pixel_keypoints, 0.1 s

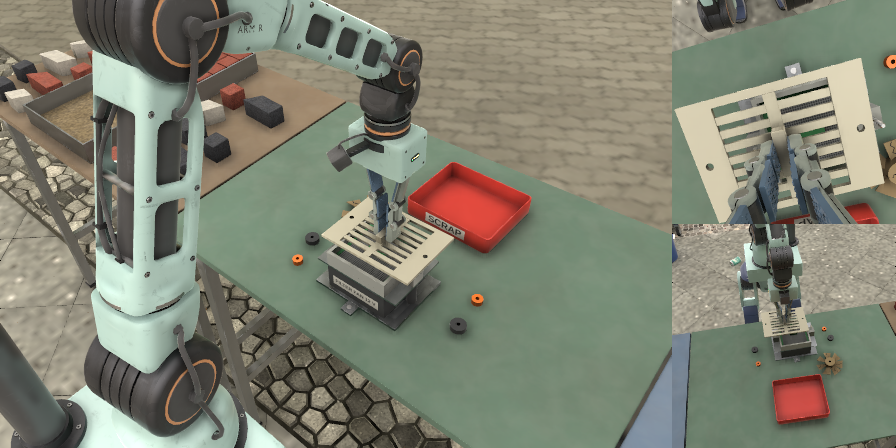R 81 2 934, 6 74 67, -75 -42 52, 11. Base. Camera 812, -6 -73 -68

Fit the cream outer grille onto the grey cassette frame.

R541403532547496534537487527 B500500500
